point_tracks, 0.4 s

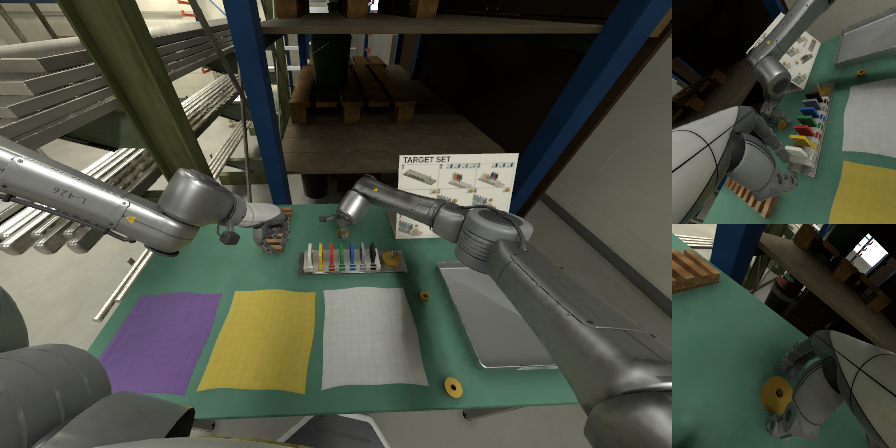R 26 25 857, 0 71 71, -4 -70 71, 61, tips 12 12 134, 25 90 135, 7 90 135, -10 44 72. L -149 54 564, 1 72 69, -70 50 -51, 7, tips 16 -34 134, 17 -68 135, 7 -47 80, -11 -43 71. Base. Head 10 44. Camera 634, 0 -72 -70
0: (342.5, 205.5, 0.772)
1: (342.5, 237.5, 0.828)
2: (341.3, 222.0, 0.885)
3: (0.012, 0.012, 0.134)
4: (0.025, 0.090, 0.135)
5: (0.007, 0.090, 0.135)
6: (-0.010, 0.044, 0.072)
10: (265.4, 208.1, 0.481)
11: (271.4, 247.5, 0.557)
12: (280.4, 241.7, 0.571)
13: (0.016, -0.034, 0.134)
14: (0.017, -0.068, 0.135)
15: (0.007, -0.047, 0.080)
16: (-0.011, -0.043, 0.071)
base: (0.000, 0.000, 0.000)
head: (0.176, 0.768)

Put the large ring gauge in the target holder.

0: (342.4, 206.2, 0.774)
1: (342.3, 238.0, 0.830)
2: (341.1, 222.6, 0.887)
3: (0.013, 0.012, 0.134)
6: (-0.010, 0.043, 0.071)
10: (265.6, 208.0, 0.481)
11: (271.6, 247.5, 0.557)
12: (280.3, 241.7, 0.571)
15: (0.007, -0.046, 0.079)
head: (0.176, 0.771)
